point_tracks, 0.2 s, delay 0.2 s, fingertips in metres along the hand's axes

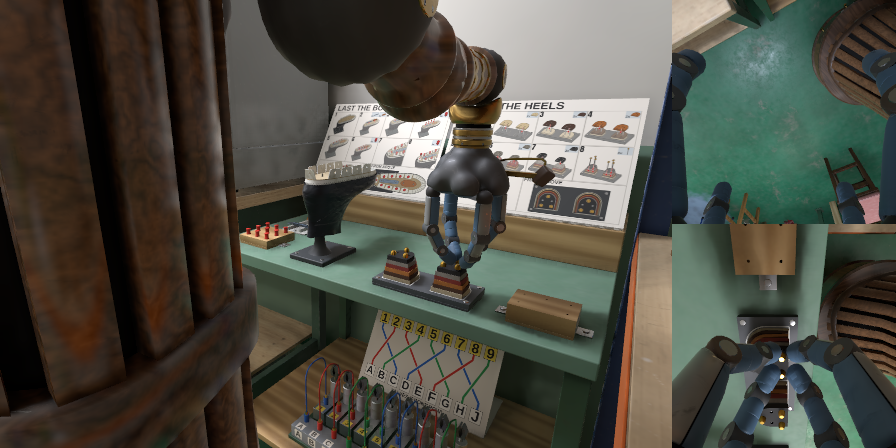R 212 51 669, 0 96 27, -99 3 -14, 16, tips 0 -18 179, 18 0 179, 0 18 179, -19 0 179. L -452 -175 795, 0 96 27, 95 8 -29, 195, tips 0 110 179, 110 0 179, 0 -110 179, -110 0 179. Base. Camera 321, 0 -96 -27
0: (466.6, 183.2, 0.637)
1: (470.0, 252.7, 0.672)
2: (449.9, 253.7, 0.667)
3 thumb: (0.000, -0.018, 0.179)
4 index: (0.018, 0.000, 0.179)
5 middle: (0.000, 0.018, 0.179)
6 ring: (-0.019, 0.000, 0.179)
10: (101.3, 73.0, 0.763)
11: (154.9, 137.2, 0.764)
12: (70.4, 135.5, 0.826)
13 thumb: (0.000, 0.110, 0.179)
14 index: (0.110, 0.000, 0.179)
15 middle: (0.000, -0.110, 0.179)
16 ring: (-0.110, 0.000, 0.179)
base: (0.000, 0.000, 0.000)

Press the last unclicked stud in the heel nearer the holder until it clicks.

0: (468.9, 190.8, 0.630)
1: (472.1, 260.7, 0.664)
2: (451.9, 261.7, 0.659)
10: (101.0, 72.9, 0.762)
11: (154.7, 137.1, 0.764)
12: (70.2, 135.5, 0.826)
